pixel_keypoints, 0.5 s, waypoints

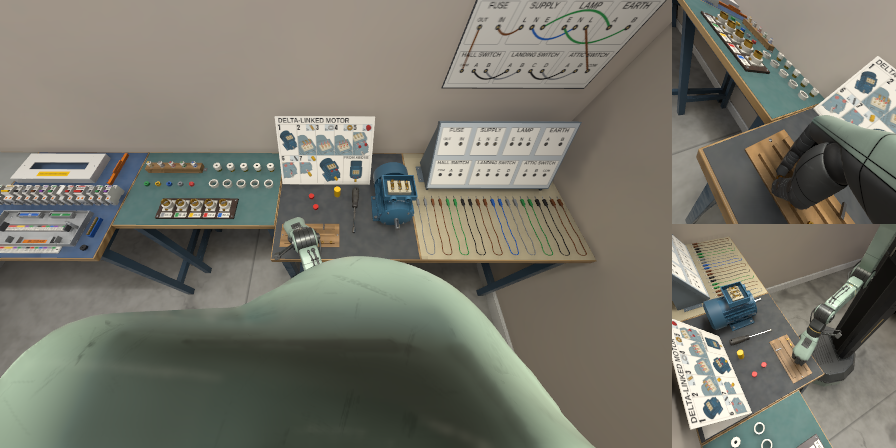R -164 70 977, 0 48 88, -41 -80 44, 0, tips 19 44 149, 22 68 150, 8 52 84, -13 48 74. Base. Camera 914, 0 -48 -88

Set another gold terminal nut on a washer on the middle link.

R455501491460526492459520492t501511497i502489496m500500494r500501495 B499500500
